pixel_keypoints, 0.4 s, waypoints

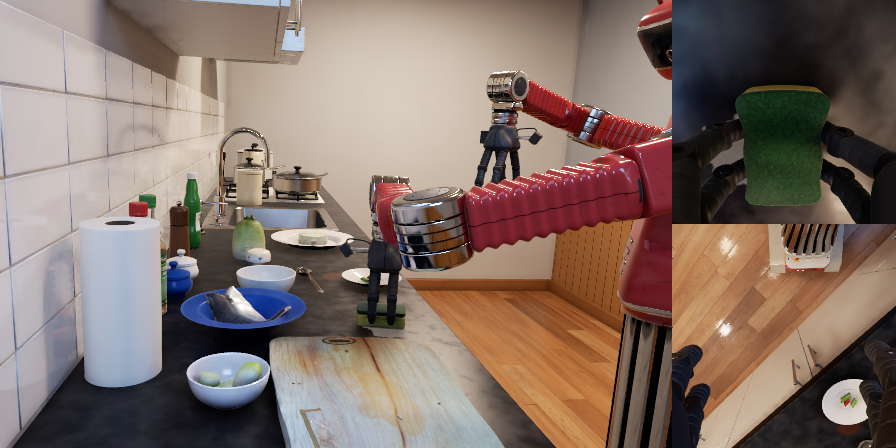R 387 -86 1305, -4 98 18, -61 11 -78, 126, tips 18 -74 147, 18 74 147, -18 74 147, -18 -74 147. L 92 175 1087, -4 98 17, 13 -17 98, 46, tips 18 30 147, 18 -32 147, -18 -31 147, -18 32 147. Camera 382, 4 -98 -18

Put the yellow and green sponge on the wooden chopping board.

R664370500 L549507490546590484545601498t500496499i500507499m500506499r500495499
